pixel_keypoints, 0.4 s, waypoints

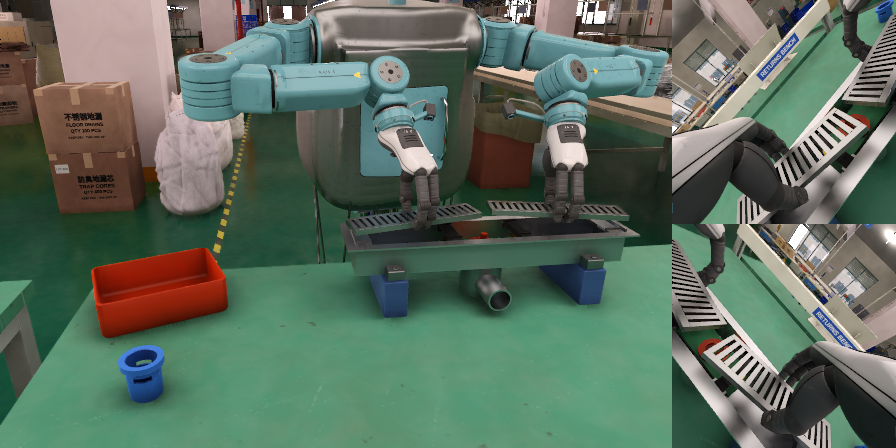R 128 -16 839, 1 94 35, 29 33 -90, 46, tips 15 15 124, 21 75 125, 4 76 125. L 363 -26 862, 1 94 35, 8 -35 93, 46, tips 16 -14 124, 22 -74 125, 4 -75 126. Base. Camera 438, -1 -93 -36

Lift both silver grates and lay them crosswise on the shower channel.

R576373499563479488585491511t501524495i500487498m500488497 L732367502722469492721482512t502475495i499515497m500509497
